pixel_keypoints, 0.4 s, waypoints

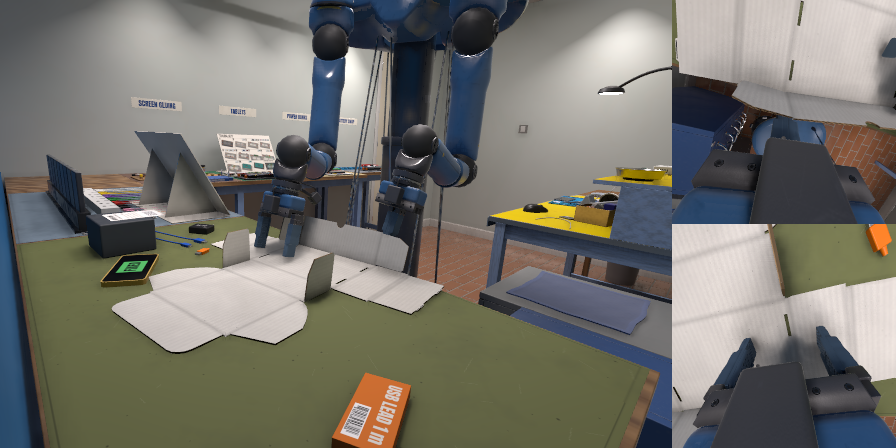R -142 53 827, -20 98 2, -77 -17 61, 88. L 113 35 791, -31 95 6, -77 -28 57, 0. Base. Camera 272, 4 -97 -23

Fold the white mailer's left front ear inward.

R443459507450541509418527505 L567445500 B500500500
